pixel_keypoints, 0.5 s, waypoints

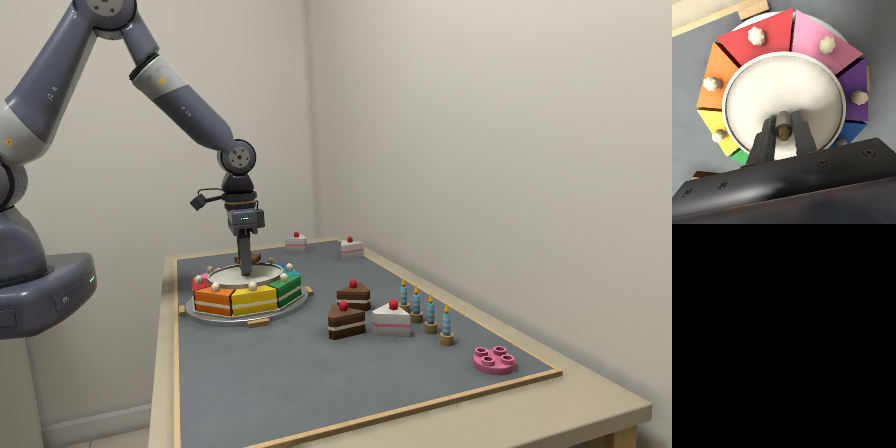R -189 85 971, 5 98 18, -32 -16 94, 23. Base. Camera 348, -5 -98 -19

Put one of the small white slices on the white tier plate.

R403459495409549493407540499 B500500500
